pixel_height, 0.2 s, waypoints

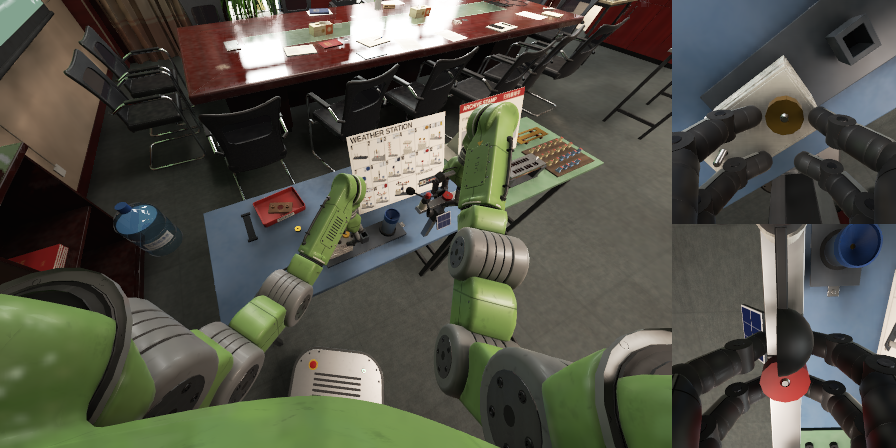R 341 534 457, 0 100 -1, -42 1 91, 16, tips 18 -15 145, 18 17 145, -18 17 145, -18 -16 145. L 31 691 410, 0 100 0, 97 0 -22, 32, tips 19 24 146, 18 -24 146, -18 -16 144, -18 16 144. Base. Camera 807, 0 83 56, 100 0 0

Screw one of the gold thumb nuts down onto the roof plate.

R445198274500500500485t500538475i499447454m499448458r499551455 L347237115500438500499t500499501i500500501m500494502r500506502 B500500500
